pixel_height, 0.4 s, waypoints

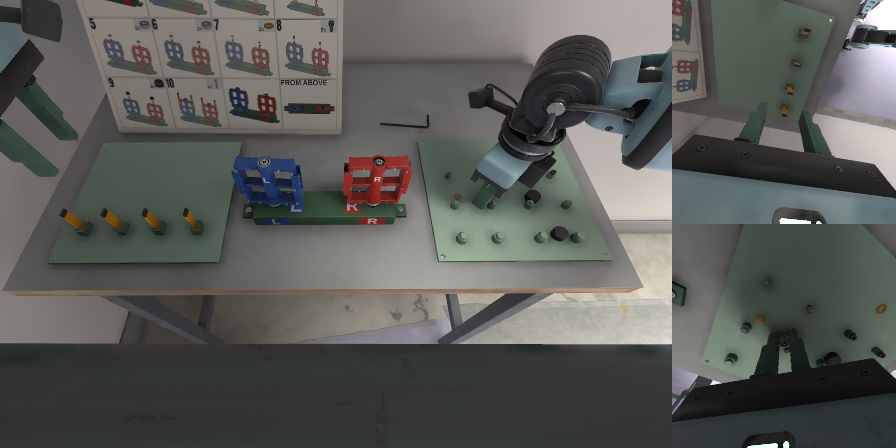R 241 428 297, 0 100 0, 72 -1 69, 15. L -323 276 258, -1 100 0, 0 0 -100, 45. Base. Head 0 60. Camera 441, 0 87 50, 100 0 0

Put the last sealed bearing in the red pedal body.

R482194013500500500497 E500500
